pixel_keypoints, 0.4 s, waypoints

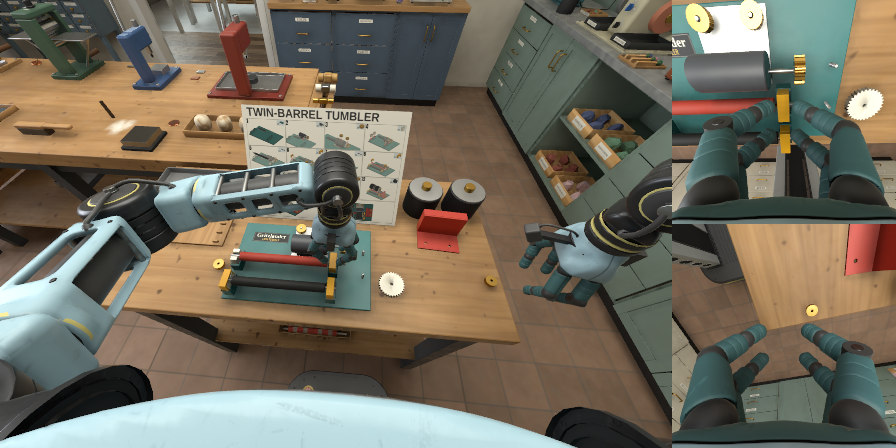R 361 96 431, 0 58 81, 29 -78 56, 35, tips 19 -26 131, 19 26 131, -19 26 131, -19 -26 131. L -5 65 545, -2 59 81, 99 13 -6, 17, tips 18 16 130, 19 -17 130, -19 -17 131, -19 16 131. Base. Camera 582, 0 -58 -81

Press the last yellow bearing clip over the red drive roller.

R760527501704599504698561497t500500500i500500500m500500500r500500500 L498489482507540484486536485t500502501i500500501m500500500r500502501 B500500500
